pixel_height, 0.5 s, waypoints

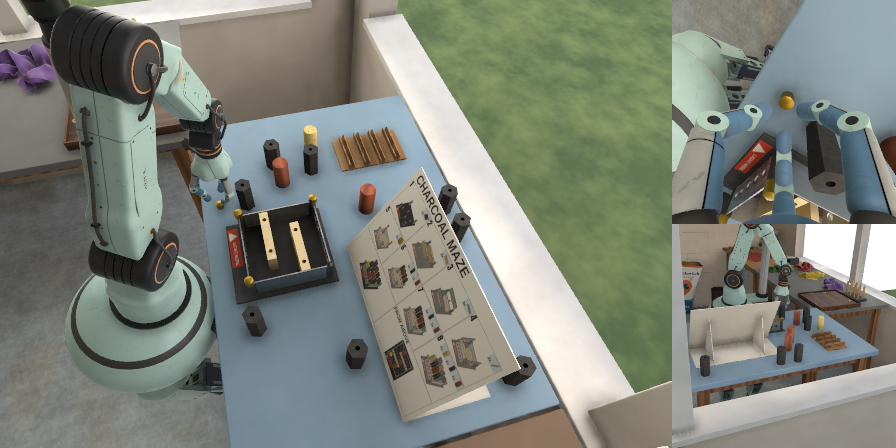R -291 877 660, -7 99 -9, 93 10 35, 31, tips 0 -23 147, 20 12 146, -20 12 146. Base. Camera 932, 1 84 55, 100 -1 0

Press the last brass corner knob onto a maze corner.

R219202018500499500501t500500500i500500500m501499500 B500500500
